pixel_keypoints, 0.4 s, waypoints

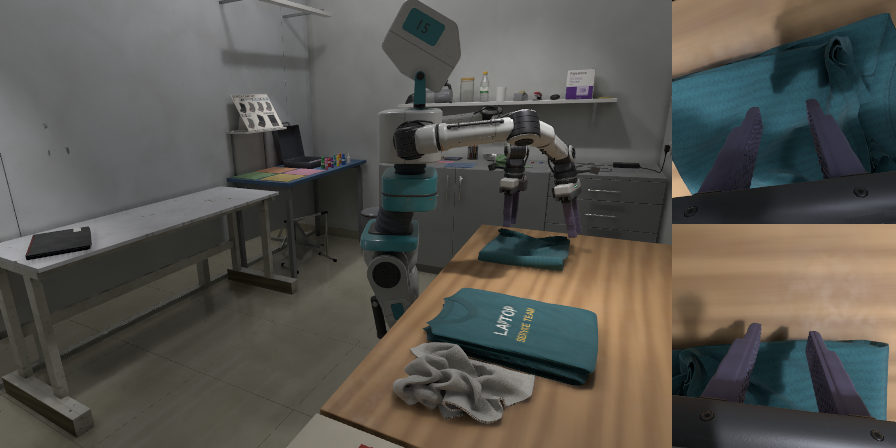R 792 26 1427, 22 97 11, -66 23 -71, 47. L 635 -7 1570, 3 96 28, 66 -23 71, 46. Base. Camera 554, -4 -96 -28

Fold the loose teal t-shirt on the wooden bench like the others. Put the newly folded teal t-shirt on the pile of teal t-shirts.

R730458500 L674447500675492500668499500 B500500412
